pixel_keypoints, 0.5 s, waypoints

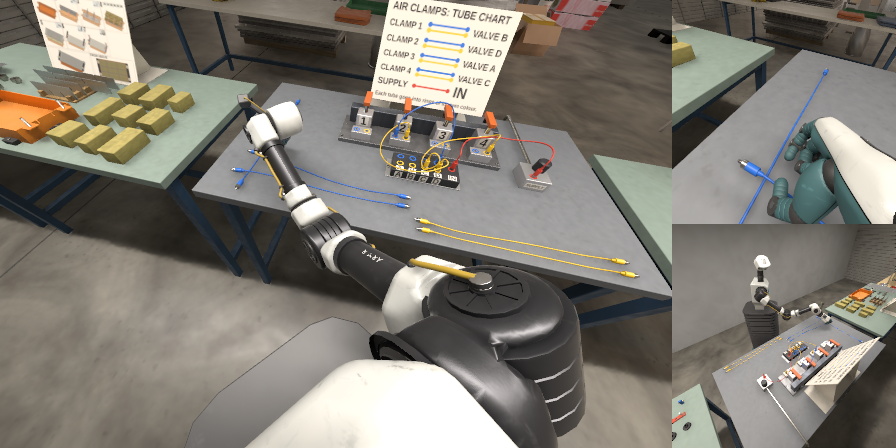R -232 -253 735, -55 44 71, 10 -81 58, 13, tips 17 28 106, 17 67 108, 6 44 74, -10 40 66, -21 39 60. Base. Camera 503, 6 -57 -82

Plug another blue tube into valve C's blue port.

R429356531417396540420390531t501505501i501495500m500500500r500500500l500500500 B500500500
